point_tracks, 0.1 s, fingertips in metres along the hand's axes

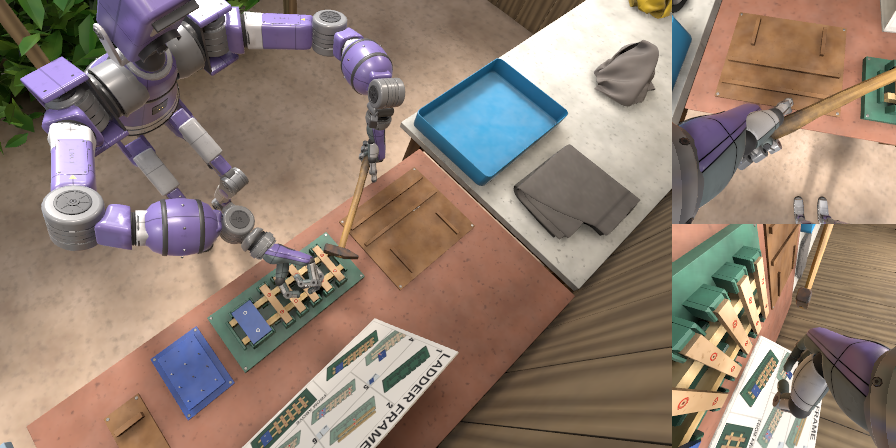R -69 165 866, 25 97 1, 95 -25 19, 7, tips 17 32 106, 18 63 108, 6 44 74, -10 40 66. L 45 -168 1067, -73 38 56, -67 -53 -51, 0, tips 64 -97 78, 22 -39 63, 6 -41 53, -12 -40 47. Base. Camera 1770, 8 -42 -90
0: (290.7, 244.9, 0.864)
1: (298.5, 298.3, 0.863)
2: (310.0, 294.9, 0.868)
3 thumb: (0.017, 0.032, 0.106)
4 index: (0.018, 0.063, 0.108)
5 middle: (0.006, 0.044, 0.074)
6 ring: (-0.010, 0.040, 0.066)
10: (386.3, 140.4, 0.999)
11: (348.9, 160.0, 1.062)
12: (353.6, 164.4, 1.072)
13 thumb: (0.064, -0.097, 0.078)
14 index: (0.022, -0.039, 0.063)
15 middle: (0.006, -0.041, 0.053)
16 ring: (-0.012, -0.040, 0.047)
base: (0.000, 0.000, 0.000)

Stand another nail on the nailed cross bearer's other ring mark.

0: (288.3, 245.5, 0.864)
1: (295.8, 298.9, 0.863)
2: (307.4, 295.6, 0.868)
4 index: (0.018, 0.062, 0.108)
5 middle: (0.006, 0.044, 0.073)
6 ring: (-0.010, 0.040, 0.065)
10: (386.3, 139.9, 1.000)
11: (348.9, 159.8, 1.061)
12: (353.6, 164.3, 1.072)
13 thumb: (0.064, -0.096, 0.079)
14 index: (0.022, -0.039, 0.058)
15 middle: (0.005, -0.045, 0.052)
16 ring: (-0.012, -0.042, 0.046)
